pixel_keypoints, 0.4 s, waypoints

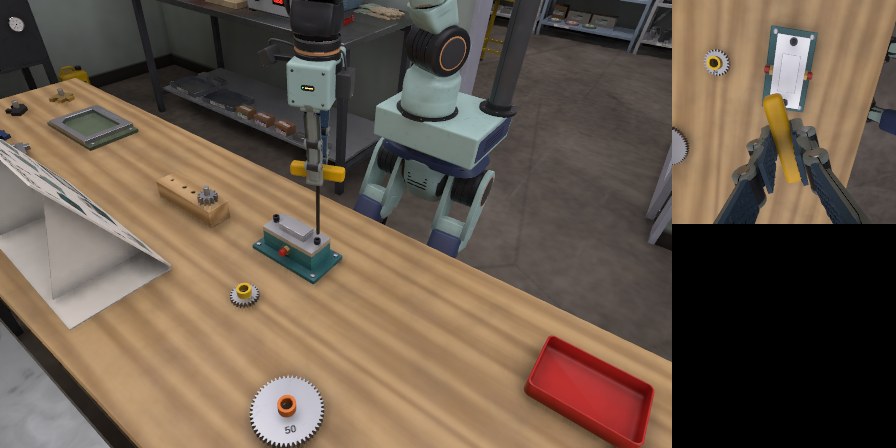R -30 -90 708, -3 78 63, 24 -60 76, 17. Base. Camera 596, 3 -78 -63

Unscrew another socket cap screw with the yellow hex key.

R481311500475419512484413489 B500500500
